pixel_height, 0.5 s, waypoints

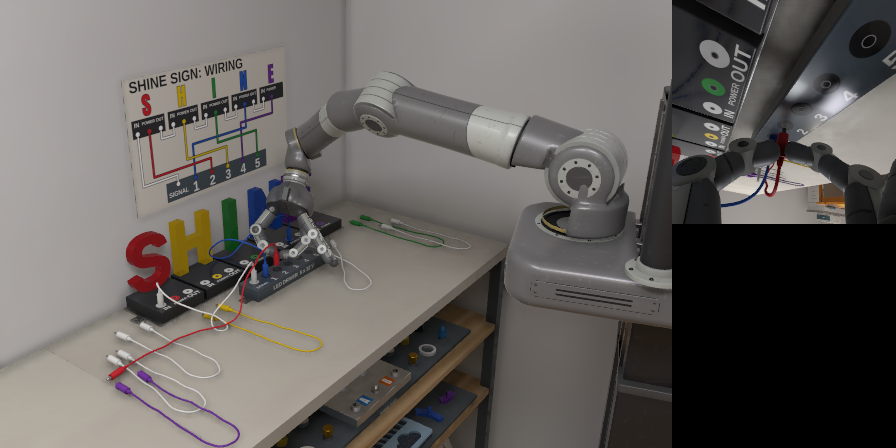R -138 741 1538, -21 82 -54, 97 9 -24, 4, tips 0 -17 159, 30 127 155, 0 11 162, -30 125 157. Base. Camera 804, 0 40 92, 100 1 0

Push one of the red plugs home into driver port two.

R278259051500500500496t500525481i500499500m500462467r500501499 B500500500
